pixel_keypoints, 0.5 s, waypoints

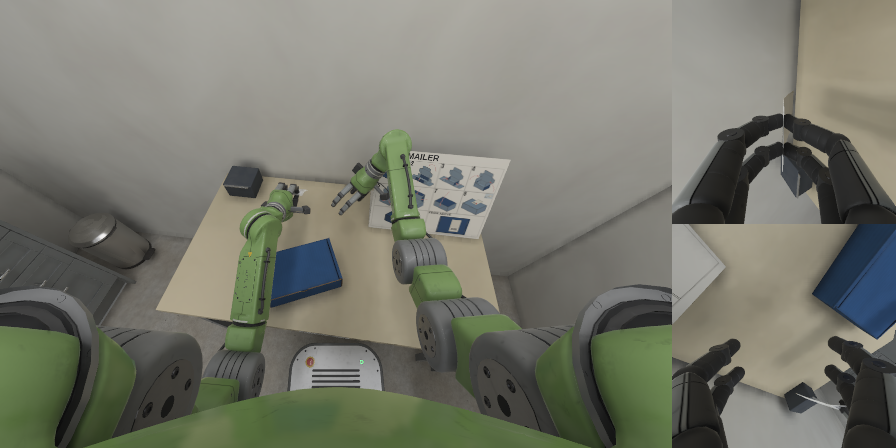R 41 -80 802, -46 50 73, -59 45 -67, 98, tips 18 -57 147, 18 58 147, -18 57 147, -18 -57 147. L -149 -101 770, 11 -44 89, -7 89 45, 0, tips 19 4 145, 18 -6 146, -18 -6 145, -18 4 145. Base. Head 0 57. Camera 1587, 0 -54 -84

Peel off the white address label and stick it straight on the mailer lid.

R530431500519456496502473505t500500500i500500500m500499500r500500500 L472485490480467492480459493t500482489i500530480m500528482r500475485 B500500500
